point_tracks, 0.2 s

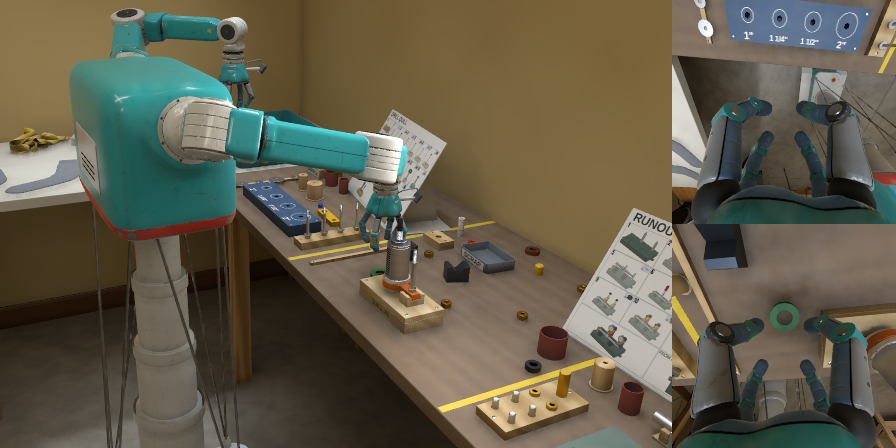R 112 42 1695, -4 92 38, -41 33 -85, 61, tips 0 -37 123, 37 0 123, 0 37 123, -37 0 123. L -286 -327 1964, -2 93 38, 97 11 -21, 40, tips 0 27 123, 26 0 123, 0 -26 123, -27 0 123. Base. Camera 771, 3 -93 -38
0: (384.1, 194.0, 1.650)
1: (386.7, 234.5, 1.730)
2: (374.9, 246.2, 1.661)
3: (0.000, -0.037, 0.123)
4: (0.037, 0.000, 0.123)
5: (0.000, 0.037, 0.123)
6: (-0.037, 0.000, 0.123)
10: (232.6, 64.5, 1.919)
11: (244.0, 108.2, 1.958)
12: (224.0, 106.6, 1.971)
13: (0.000, 0.027, 0.123)
14: (0.026, 0.000, 0.123)
15: (0.000, -0.026, 0.123)
16: (-0.027, 0.000, 0.123)
base: (0.000, 0.000, 0.000)

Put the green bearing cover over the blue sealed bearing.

0: (382.9, 206.8, 1.662)
1: (385.8, 246.3, 1.742)
2: (374.0, 258.6, 1.673)
3: (0.000, -0.037, 0.124)
5: (0.000, 0.038, 0.123)
6: (-0.037, 0.000, 0.124)
10: (232.5, 64.5, 1.919)
11: (244.0, 108.2, 1.958)
12: (224.0, 106.6, 1.971)
16: (-0.028, 0.000, 0.123)
